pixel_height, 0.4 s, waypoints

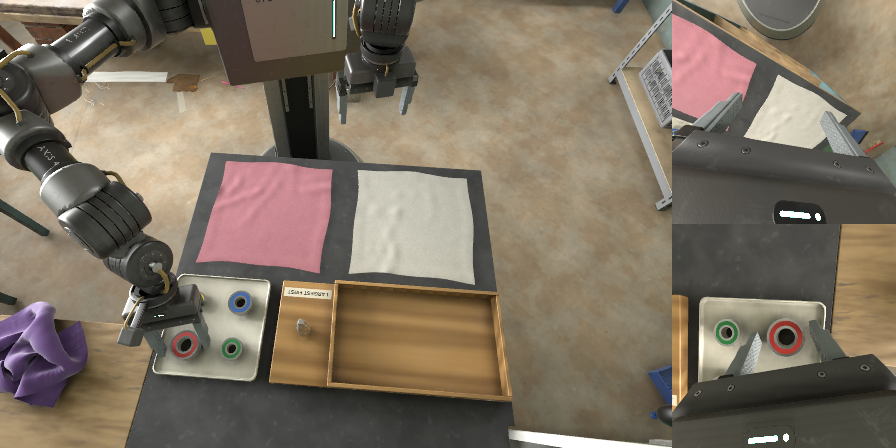R -268 691 106, 9 88 -46, -98 0 -20, 68. L 79 526 514, 0 100 0, 98 0 21, 110. Camera 718, 1 89 46, 100 -1 0

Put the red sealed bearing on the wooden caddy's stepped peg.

R184344019500500500500 L372110192
